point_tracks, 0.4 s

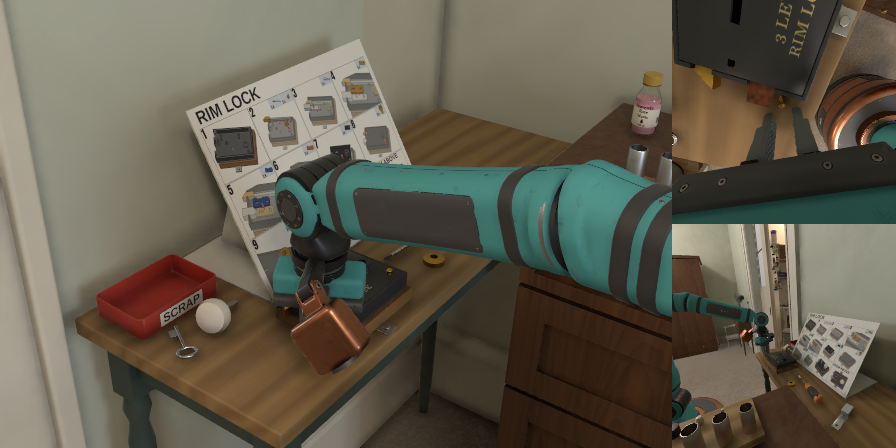R -20 156 1115, 0 84 54, 99 7 -10, 22. Base. Camera 725, 1 -87 -50
0: (318.8, 267.4, 1.050)
1: (304.0, 340.4, 1.118)
2: (335.4, 343.0, 1.113)
base: (0.000, 0.000, 0.000)

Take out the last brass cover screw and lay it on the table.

0: (351.3, 231.6, 1.056)
1: (328.7, 312.7, 1.109)
2: (357.8, 321.2, 1.094)
